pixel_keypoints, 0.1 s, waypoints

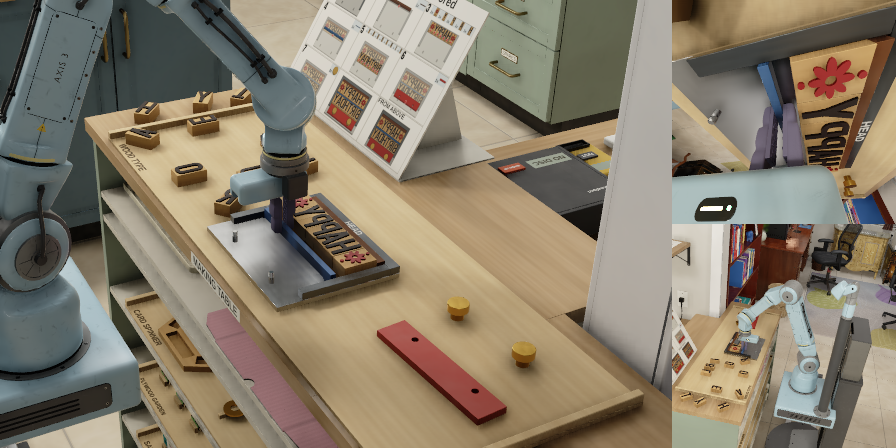R -75 -3 1635, -2 86 50, 87 -23 43, 7. Camera 860, 3 -86 -51

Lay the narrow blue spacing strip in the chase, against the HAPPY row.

R447385501437499500457492502
